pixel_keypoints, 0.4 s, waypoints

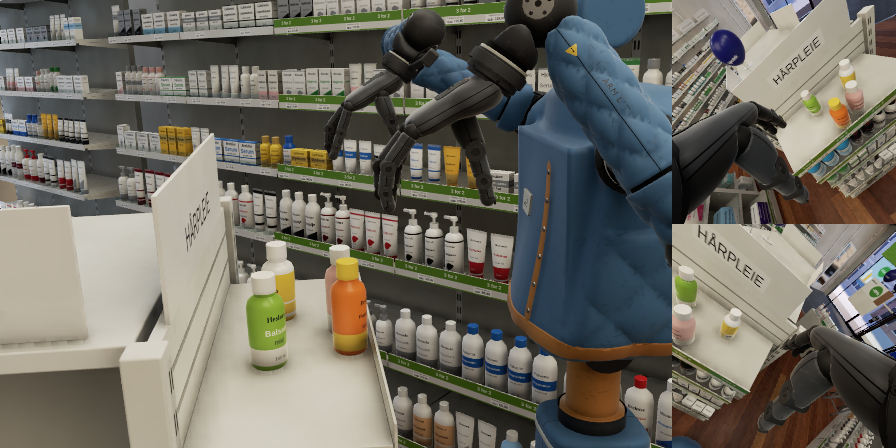R 54 -129 1219, 5 97 26, -100 5 -2, 96, tips 17 -13 122, 29 106 123, 6 107 125, -18 107 121. L 114 -33 794, 4 97 26, 100 -2 -8, 94, tips 17 9 123, 29 -101 125, 6 -102 125, -18 -102 121. Camera 426, -5 -97 -26

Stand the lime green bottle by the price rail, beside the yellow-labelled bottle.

R530281537565379536502384536 L527320556561474546496469563t500483501i499515500m500515500r501516500
